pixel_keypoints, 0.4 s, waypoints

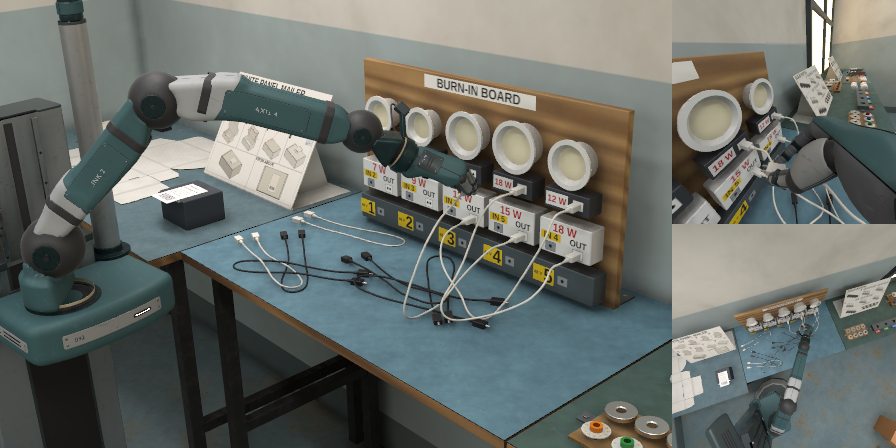R 242 -66 1655, 52 40 75, 73 24 -64, 3, tips 15 33 126, 16 58 126, 7 45 63. Base. Camera 802, -5 -92 -38

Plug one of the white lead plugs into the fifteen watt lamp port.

R601402500626445499633448501t503524492i503479492m500500500 B426500499
